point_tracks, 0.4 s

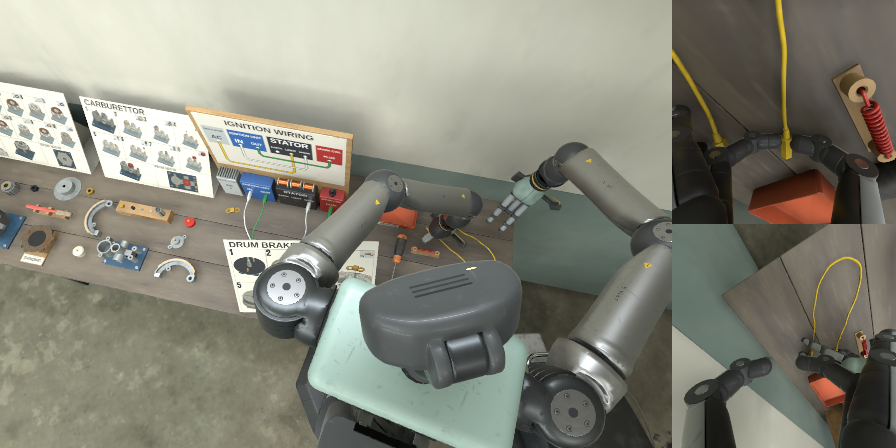R 535 -66 1157, -15 33 93, -59 73 -35, 24, tips 0 -22 129, 23 100 131, 0 20 131, -23 102 129. L 336 33 1294, -6 25 97, -79 58 -20, 7, tips 0 15 127, 23 -100 132, 0 -9 129, -23 -95 136. Base. Camera 1208, 0 -38 -93
0: (531.6, 185.4, 1.045)
1: (509.7, 196.8, 1.165)
2: (503.7, 206.7, 1.149)
3: (0.000, -0.022, 0.129)
4: (0.023, 0.100, 0.131)
5: (0.000, 0.020, 0.131)
6: (-0.023, 0.102, 0.129)
10: (443.1, 224.0, 1.178)
11: (428.6, 234.6, 1.292)
12: (434.2, 230.1, 1.297)
13: (0.000, 0.015, 0.127)
14: (0.023, -0.100, 0.132)
15: (0.000, -0.009, 0.129)
16: (-0.023, -0.095, 0.136)
base: (0.000, 0.000, 0.000)

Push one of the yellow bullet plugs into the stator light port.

0: (531.6, 185.3, 1.046)
1: (509.7, 196.7, 1.165)
2: (503.7, 206.6, 1.150)
3: (0.000, -0.022, 0.128)
4: (0.023, 0.103, 0.128)
10: (443.4, 224.3, 1.178)
11: (429.5, 234.4, 1.292)
12: (433.7, 231.0, 1.296)
13: (0.000, 0.006, 0.123)
14: (0.023, -0.093, 0.138)
15: (0.000, 0.004, 0.122)
16: (-0.023, -0.084, 0.142)
